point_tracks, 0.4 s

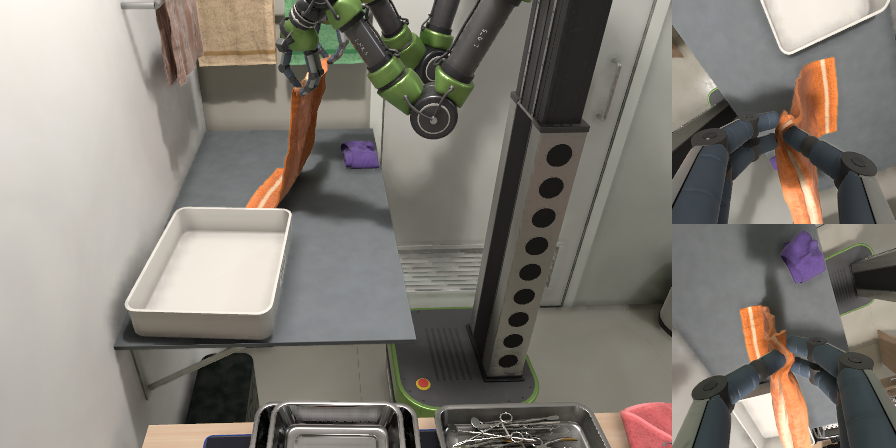R -21 -443 1412, -2 83 56, 96 17 -22, 1, tips 0 -7 140, 12 10 145, -12 12 145. L -80 -312 1217, 0 83 56, -85 -29 43, 2, tips 0 7 140, 12 -12 145, -12 -11 145. Base. Camera 781, -1 -83 -56
0: (327.8, 8.1, 1.344)
1: (323.5, 55.3, 1.414)
2: (331.0, 56.2, 1.410)
3: (0.000, -0.007, 0.140)
4: (0.012, 0.010, 0.145)
5: (-0.012, 0.012, 0.145)
10: (297.8, 32.6, 1.150)
11: (296.2, 85.8, 1.222)
12: (304.0, 87.4, 1.212)
13: (0.000, 0.007, 0.140)
14: (0.012, -0.012, 0.145)
15: (-0.012, -0.011, 0.145)
base: (0.000, 0.000, 0.000)

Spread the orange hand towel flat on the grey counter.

0: (350.9, 43.2, 1.379)
1: (347.0, 87.9, 1.448)
2: (354.1, 88.6, 1.443)
3: (0.000, 0.013, 0.128)
4: (0.012, -0.009, 0.135)
5: (-0.012, -0.009, 0.135)
10: (327.0, 73.0, 1.183)
11: (324.3, 122.6, 1.254)
12: (331.5, 124.3, 1.245)
13: (0.000, -0.013, 0.129)
14: (0.012, 0.009, 0.134)
15: (-0.012, 0.009, 0.135)
